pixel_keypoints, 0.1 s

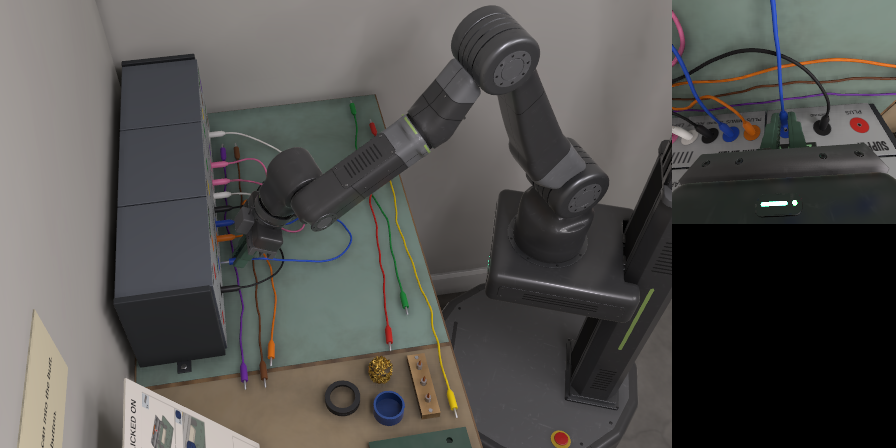R -173 60 1358, -48 62 62, 16 76 -63, 10. Base. Camera 1130, -1 -64 -77

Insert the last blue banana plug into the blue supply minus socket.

R423488499394543496396557501
